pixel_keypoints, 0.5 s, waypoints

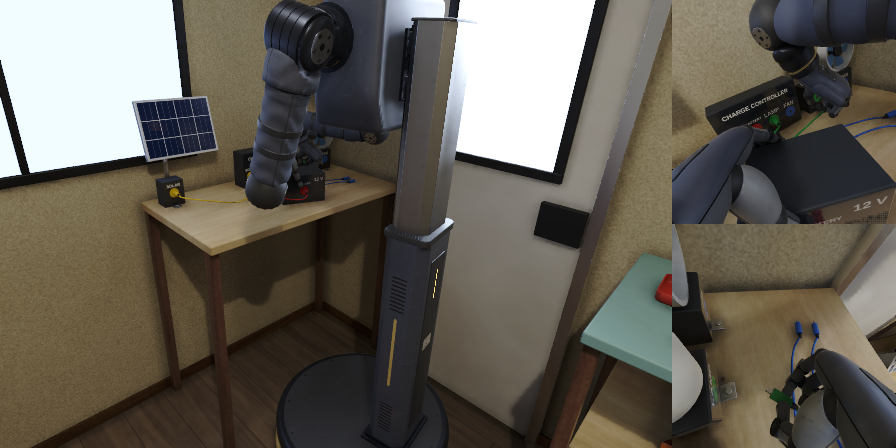R -109 -209 1651, -28 75 60, 96 23 16, 0, tips 19 37 105, 19 57 108, 7 45 62, -10 43 56, -22 42 51. L -147 -159 1444, 23 68 70, 48 54 -69, 96, tips 18 10 124, 25 -107 124, 7 -103 126, -10 -112 118, -30 -105 102. Base. Camera 1319, 3 -92 -40

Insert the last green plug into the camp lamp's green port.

R480378503469417503474419503t504525482i506474479m500500500r500500500l500500500 L440386497458440501444419495t499441497i495531505m497516500r498505502l502502501 B500500500
